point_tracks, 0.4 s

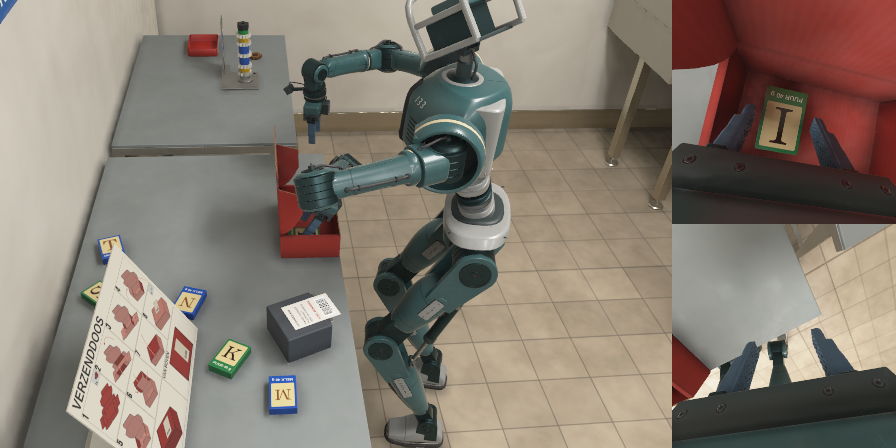R -66 -278 2105, -2 78 62, 17 -61 78, 65. L -82 3 1840, -54 69 48, -9 -61 79, 68. Base. Camera 1985, 4 -79 -61
0: (313.6, 97.5, 2.031)
1: (310.7, 139.7, 2.072)
2: (316.1, 125.6, 2.138)
10: (328.4, 192.3, 1.783)
11: (303.7, 214.4, 1.875)
12: (305.5, 234.5, 1.806)
base: (0.000, 0.000, 0.000)

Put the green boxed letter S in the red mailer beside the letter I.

0: (313.7, 97.5, 2.031)
1: (310.7, 139.7, 2.072)
2: (316.1, 125.6, 2.138)
10: (333.2, 157.5, 1.712)
11: (309.5, 184.1, 1.805)
12: (314.3, 204.1, 1.738)
